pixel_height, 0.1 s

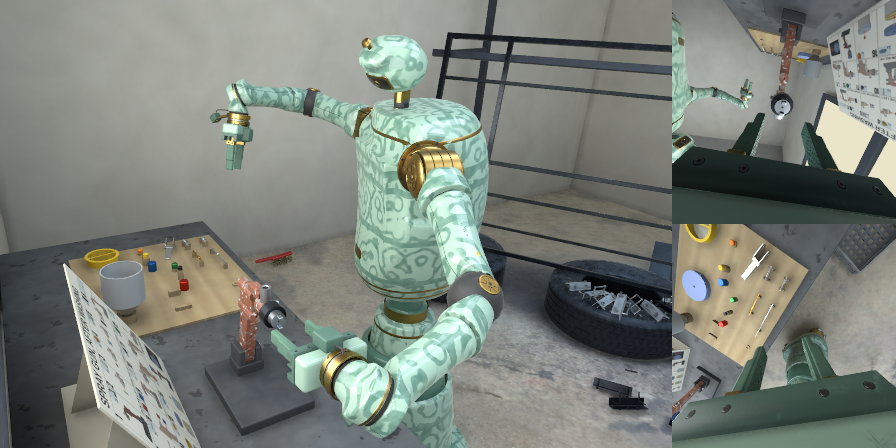R -288 442 1529, -9 97 -21, 22 23 95, 50. L -47 483 719, -57 8 82, -82 -4 -57, 52. Base. Camera 708, 2 37 93, 100 -4 0

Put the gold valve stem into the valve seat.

R233167258497509491500 L292316253484496506500 B500500500
